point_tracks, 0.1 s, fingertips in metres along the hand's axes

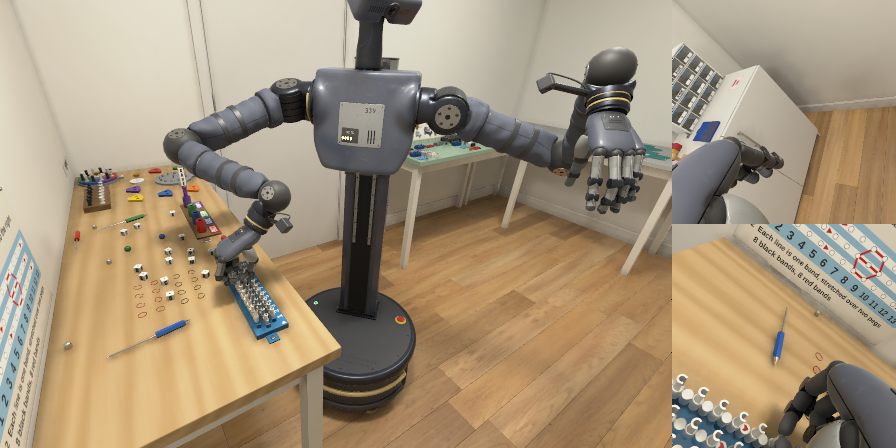R -231 138 761, -5 91 42, -86 18 -48, 0, tips 18 36 106, 19 54 108, 7 45 64, -11 42 57, -22 42 52. L 442 -58 587, -3 88 47, 25 -44 86, 96, tips 15 12 123, 21 -106 124, 4 -106 125, -13 -107 122, -28 -104 102. Base. Camera 530, 3 -88 -47
0: (231.8, 236.4, 0.711)
1: (240.3, 281.1, 0.766)
2: (231.7, 283.3, 0.757)
3 thumb: (0.018, 0.036, 0.106)
4 index: (0.019, 0.054, 0.108)
5 middle: (0.007, 0.045, 0.064)
6 ring: (-0.011, 0.042, 0.057)
7 little: (-0.022, 0.042, 0.052)
10: (609.0, 121.9, 0.531)
11: (569.3, 180.0, 0.637)
12: (595.0, 203.3, 0.537)
13 thumb: (0.015, 0.012, 0.123)
14 index: (0.021, -0.106, 0.124)
15 middle: (0.004, -0.106, 0.125)
16 ring: (-0.013, -0.107, 0.122)
17 little: (-0.028, -0.104, 0.102)
base: (0.000, 0.000, 0.000)

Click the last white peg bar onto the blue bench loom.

0: (232.0, 238.3, 0.713)
1: (240.5, 282.7, 0.768)
2: (231.9, 285.0, 0.759)
3 thumb: (0.018, 0.039, 0.105)
4 index: (0.019, 0.050, 0.106)
5 middle: (0.006, 0.045, 0.064)
10: (609.1, 121.9, 0.532)
11: (569.4, 180.0, 0.637)
12: (595.1, 203.3, 0.538)
